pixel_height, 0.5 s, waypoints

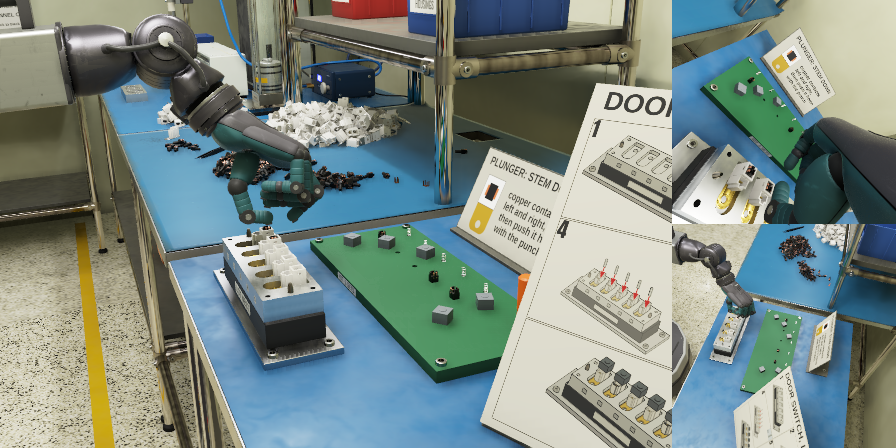R -72 281 783, 6 95 -32, 97 1 23, 2, tips 17 32 104, 18 63 104, 6 36 86, -8 32 78, -18 32 70. Base. Camera 368, -1 34 94, 100 4 0

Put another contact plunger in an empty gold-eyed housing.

R370221048498535499501t500499500i499501500m500500500r500500499l500500501 B500500500
